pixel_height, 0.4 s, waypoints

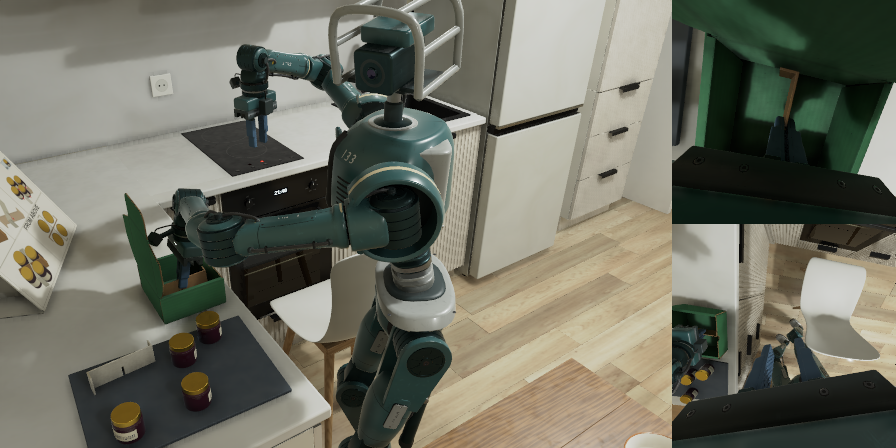R -204 537 1398, -1 100 0, 56 0 83, 30. L -374 798 1135, -18 98 -12, -55 0 83, 2. Base. Camera 839, 0 49 87, 100 0 0

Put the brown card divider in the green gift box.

R257139303 L181283035500500500498 B499500500
